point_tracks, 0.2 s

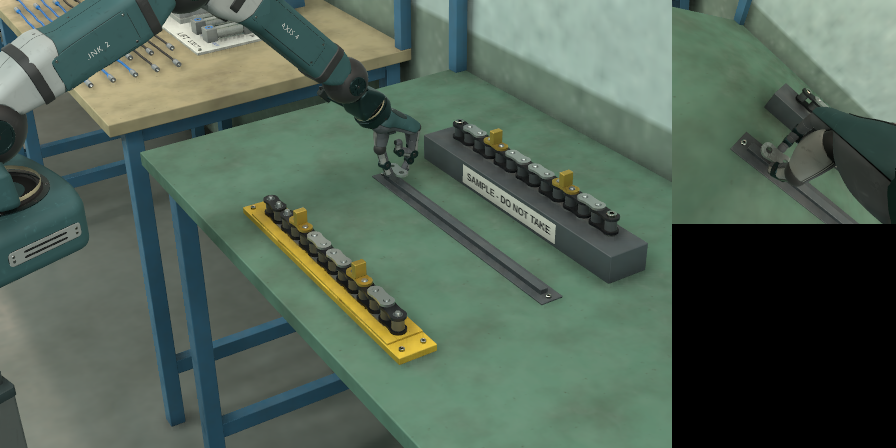R 109 -101 1983, 2 84 54, 87 -29 41, 9, tips 15 30 124, 16 64 125, 6 44 64. Base. Camera 950, -5 -86 -50
0: (397.1, 106.3, 1.917)
1: (389.3, 168.6, 1.977)
2: (403.1, 164.2, 1.989)
3: (0.015, 0.030, 0.124)
4: (0.016, 0.064, 0.125)
5: (0.006, 0.044, 0.064)
base: (0.000, 0.000, 0.000)

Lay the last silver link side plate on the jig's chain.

0: (388.9, 106.0, 1.906)
1: (383.6, 168.0, 1.967)
2: (393.2, 165.0, 1.975)
3: (0.016, 0.037, 0.122)
4: (0.016, 0.057, 0.123)
5: (0.006, 0.045, 0.062)
